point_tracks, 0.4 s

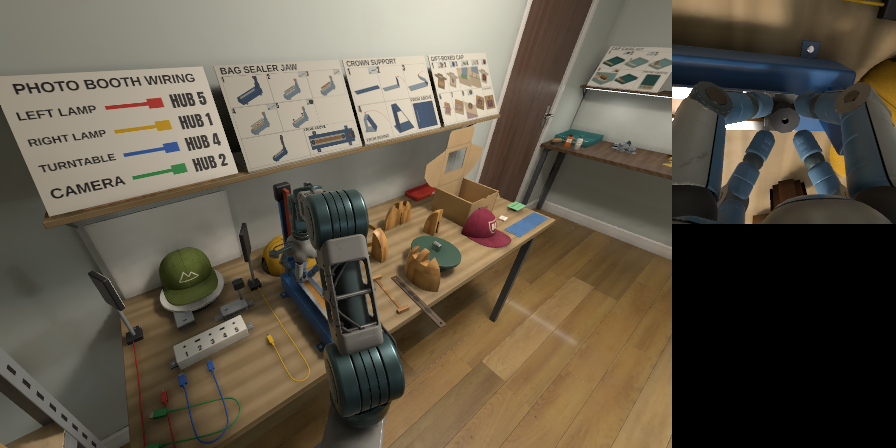R -110 155 927, -8 78 61, 6 -61 79, 34, tips 0 -27 157, 27 0 158, 0 26 158, -27 0 158. Base. Head -52 33. Camera 750, 0 -84 -55
0: (301.2, 243.4, 0.853)
1: (299.5, 277.3, 0.905)
2: (302.1, 264.8, 0.948)
3: (0.000, -0.027, 0.157)
4: (0.027, 0.000, 0.158)
5: (0.000, 0.026, 0.158)
6: (-0.027, 0.000, 0.158)
base: (0.000, 0.000, 0.000)
head: (-0.911, 0.580)

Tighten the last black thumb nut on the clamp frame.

0: (301.2, 244.9, 0.857)
1: (299.5, 278.6, 0.910)
2: (302.2, 266.0, 0.953)
3: (0.000, -0.026, 0.157)
6: (-0.026, 0.000, 0.158)
head: (-0.911, 0.583)
